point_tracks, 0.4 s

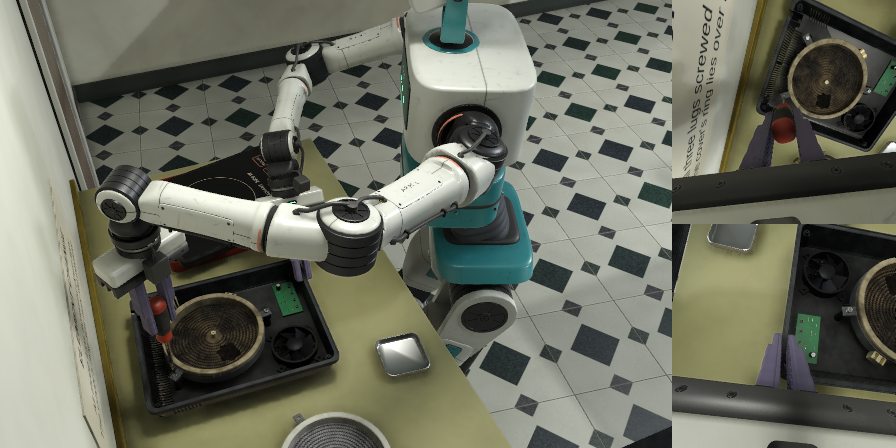R -67 99 1342, 16 96 24, -94 22 -25, 8. L -281 151 1061, 0 74 68, 65 -51 56, 27. Base. Camera 1035, 0 -74 -68
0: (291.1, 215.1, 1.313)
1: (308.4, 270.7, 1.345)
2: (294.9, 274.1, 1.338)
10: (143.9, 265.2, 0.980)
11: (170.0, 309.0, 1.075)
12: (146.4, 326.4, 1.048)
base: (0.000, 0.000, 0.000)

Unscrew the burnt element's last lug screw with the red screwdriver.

0: (291.4, 215.2, 1.312)
1: (308.7, 270.6, 1.345)
2: (296.7, 273.9, 1.339)
10: (143.9, 264.9, 0.980)
11: (164.6, 317.6, 1.061)
12: (152.0, 317.2, 1.061)
